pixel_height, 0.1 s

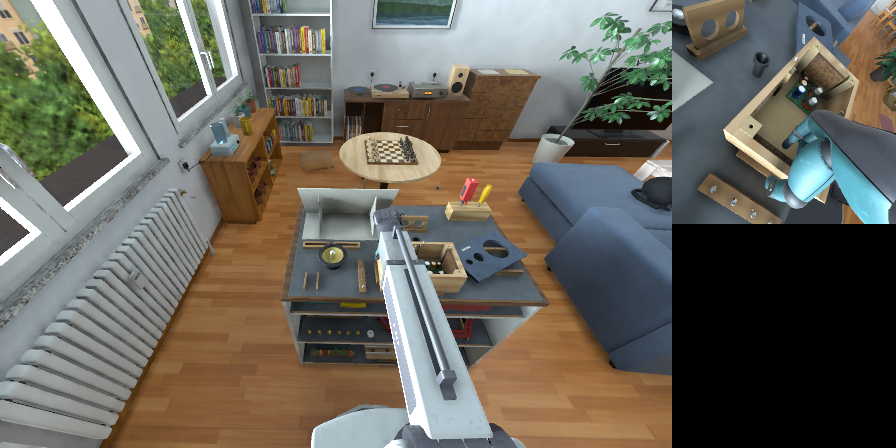R 191 760 604, -37 93 3, 93 37 -1, 24, tips 15 18 122, 15 79 123, 7 36 85, -9 31 75, -18 32 69. Base. Camera 879, 0 69 73, 100 0 0

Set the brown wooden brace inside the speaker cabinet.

R384258118500500500499t500500500i500499500m499501501r500500502l501501502 B500500500
